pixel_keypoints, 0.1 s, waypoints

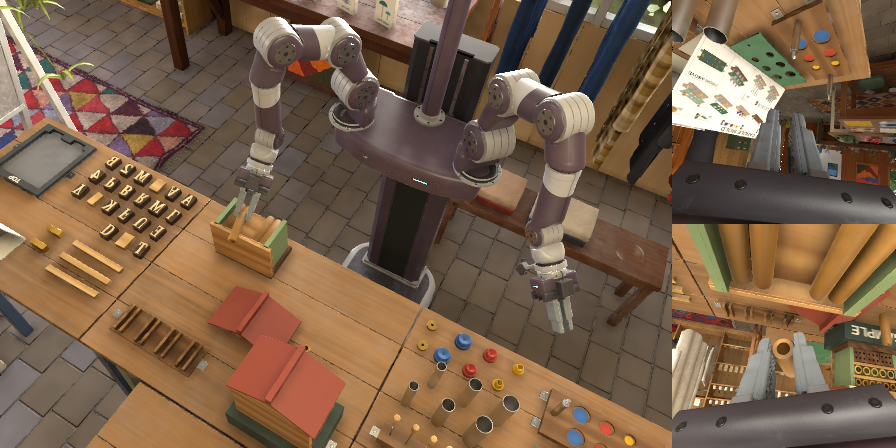R -253 -27 1423, -35 92 19, 94 33 13, 23. L 522 234 1208, 23 97 10, 94 -24 25, 14. Base. Camera 1352, 6 -60 -80

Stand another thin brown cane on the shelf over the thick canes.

R427418509407475515419481510 L714575500 B500501500
